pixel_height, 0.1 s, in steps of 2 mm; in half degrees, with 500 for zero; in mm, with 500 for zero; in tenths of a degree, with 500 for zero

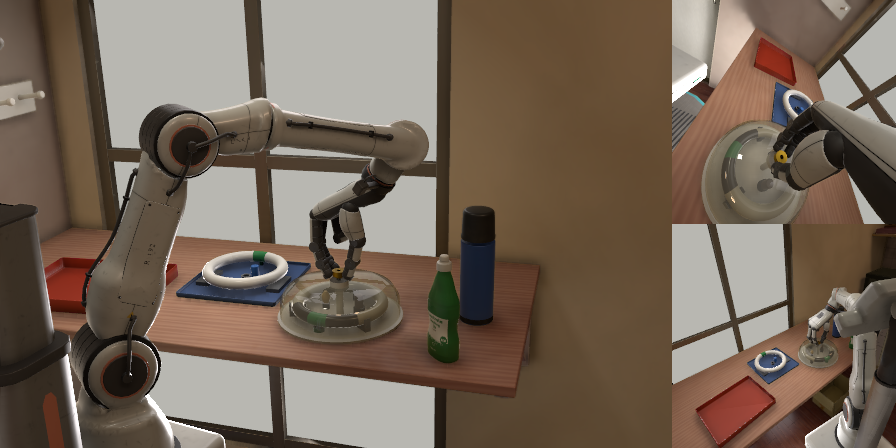R -13 561 1417, 0 100 0, -81 0 59, 18, tips 21 45 177, 34 84 179, 8 85 178, -14 61 79, -31 59 72. Base. Camera 1433, -1 31 95, 100 3 0

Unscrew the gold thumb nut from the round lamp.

R338268436500521500503t500498500i500501500m500502500r500500500l501500500 B500500500
